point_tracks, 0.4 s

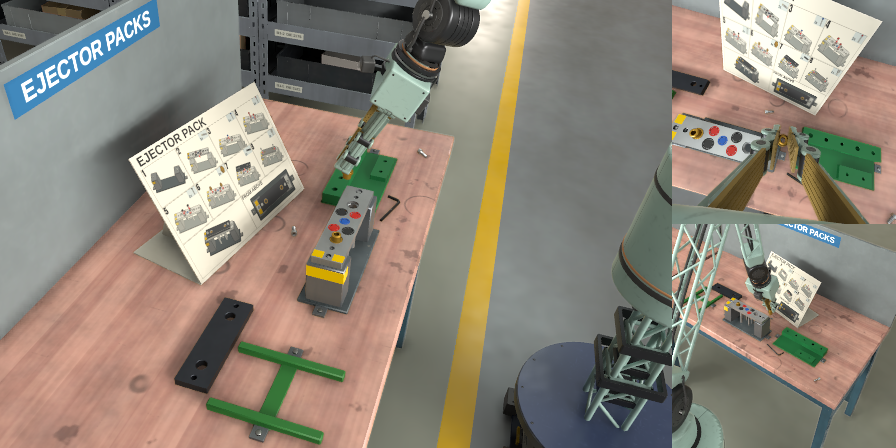R 24 -133 1200, -48 63 62, 16 -63 76, 16. Camera 821, 6 -78 -63
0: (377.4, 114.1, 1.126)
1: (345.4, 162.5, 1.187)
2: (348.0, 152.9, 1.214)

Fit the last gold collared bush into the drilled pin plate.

0: (385.1, 130.5, 1.078)
1: (352.8, 180.5, 1.138)
2: (353.0, 174.6, 1.154)
